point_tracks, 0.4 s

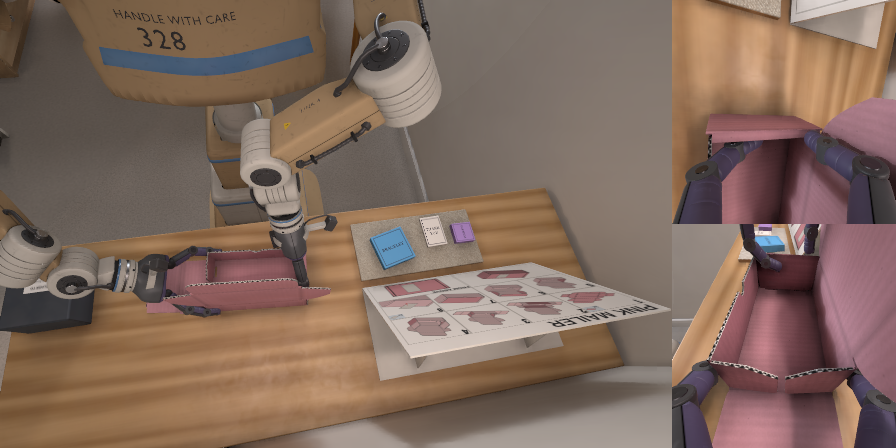R -256 122 706, 78 17 60, 9 92 -38, 109, tips 0 -65 146, 0 61 148. L -71 106 692, 9 73 68, 27 64 -72, 41, tips 0 28 146, 0 -29 147. Base. Camera 754, 7 -38 -92
0: (149.8, 276.7, 0.633)
1: (214.6, 251.8, 0.730)
2: (211.7, 312.3, 0.681)
3: (0.000, -0.065, 0.146)
4: (0.000, 0.061, 0.148)
10: (289.7, 232.9, 0.610)
11: (303.5, 285.5, 0.670)
12: (297.6, 263.4, 0.714)
13: (0.000, 0.028, 0.146)
14: (0.000, -0.029, 0.147)
base: (0.000, 0.000, 0.000)

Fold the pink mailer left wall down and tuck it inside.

0: (147.8, 276.8, 0.633)
1: (212.7, 255.1, 0.728)
2: (209.9, 308.9, 0.684)
3: (0.000, -0.050, 0.148)
4: (0.000, 0.036, 0.149)
10: (290.9, 231.8, 0.611)
11: (304.9, 284.9, 0.669)
12: (299.3, 263.5, 0.712)
14: (0.000, -0.028, 0.147)
